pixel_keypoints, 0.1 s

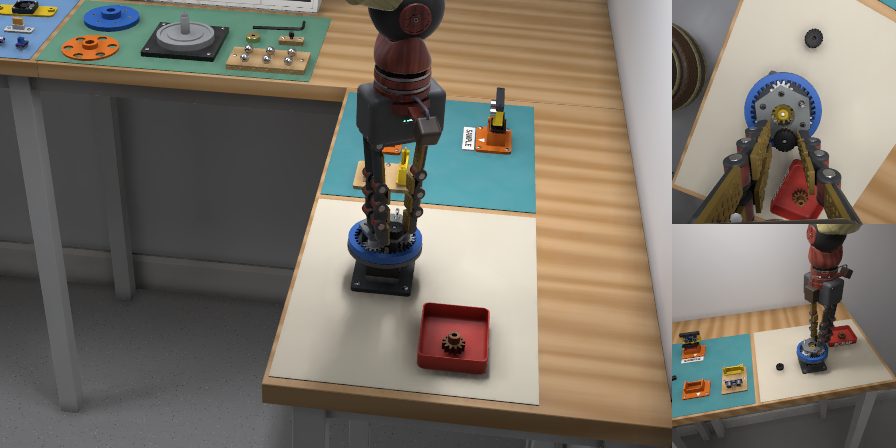R 71 -6 1354, -2 83 56, 94 -18 30, 28. Camera 849, 2 -83 -56

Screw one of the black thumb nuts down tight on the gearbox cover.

R562362501544495502570487500
